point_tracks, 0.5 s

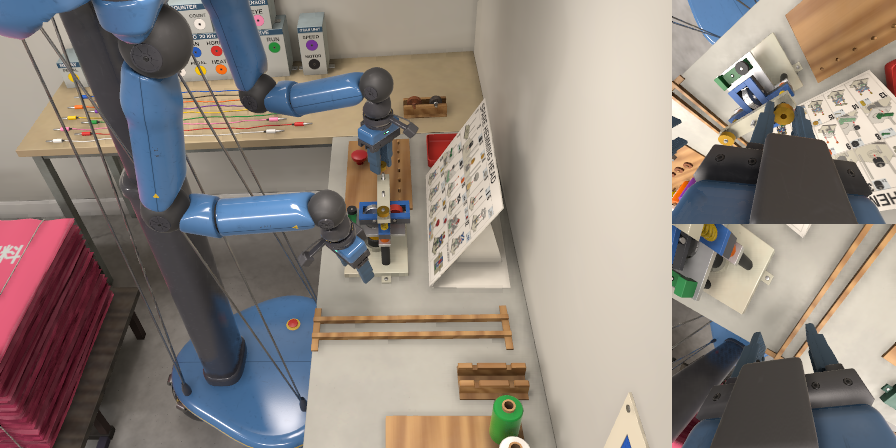R 47 97 1368, 29 56 78, 63 50 -59, 60. L 109 -146 1506, 9 71 69, 72 -53 45, 28. Base. Camera 1175, -9 -71 -69
0: (341.0, 237.2, 1.275)
1: (344.7, 257.0, 1.392)
2: (368.1, 276.4, 1.344)
10: (377.5, 122.8, 1.423)
11: (386.4, 158.7, 1.517)
12: (373.0, 168.2, 1.495)
base: (0.000, 0.000, 0.000)

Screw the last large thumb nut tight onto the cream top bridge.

0: (341.0, 237.2, 1.275)
1: (344.7, 257.1, 1.392)
2: (368.2, 276.4, 1.344)
10: (379.8, 127.3, 1.426)
11: (387.1, 163.9, 1.517)
12: (376.7, 171.3, 1.501)
